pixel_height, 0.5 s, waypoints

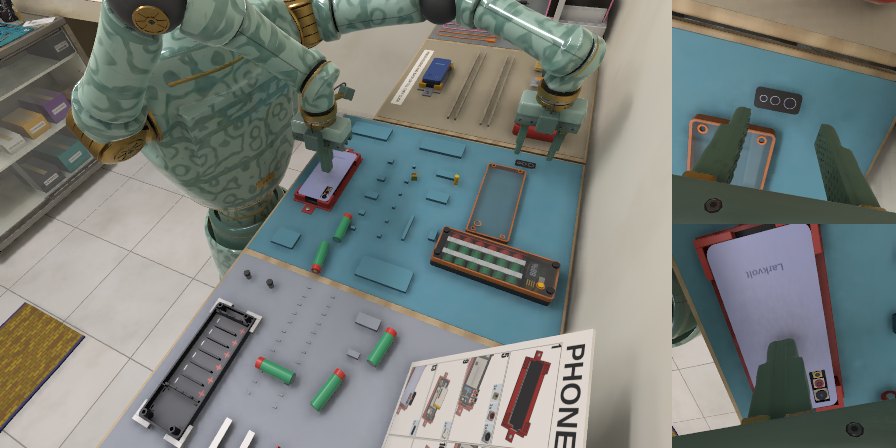R -69 565 627, 0 100 1, 90 1 -44, 0. L 367 561 628, 1 100 1, 90 -1 -43, 52. Base. Camera 610, -7 77 63, 100 9 0

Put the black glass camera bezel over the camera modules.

R326164045500500500500 L526161008500498500500 B500500500
